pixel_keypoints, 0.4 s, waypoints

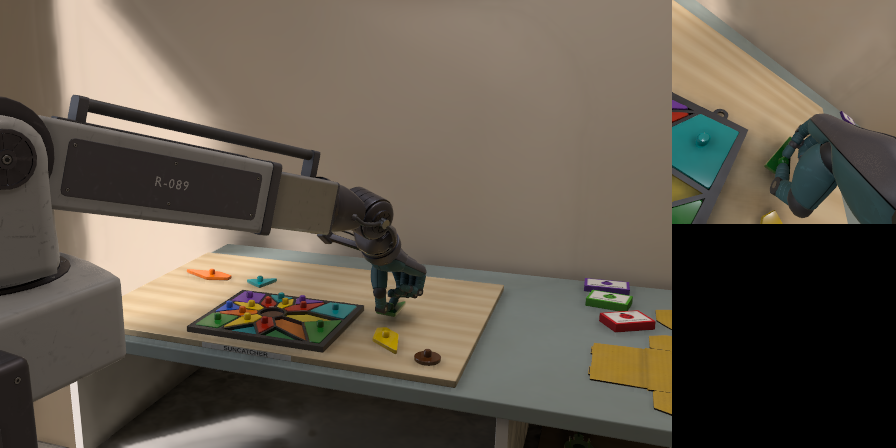R 97 152 1288, 0 97 25, 57 -20 80, 0, tips 17 36 104, 19 59 104, 7 33 77, -8 29 69, -17 31 61. Base. Camera 489, 0 -97 -24

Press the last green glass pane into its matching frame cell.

R538512486532615486543610486t500501499i500496498m500500500r500500498l500500501 B500500500
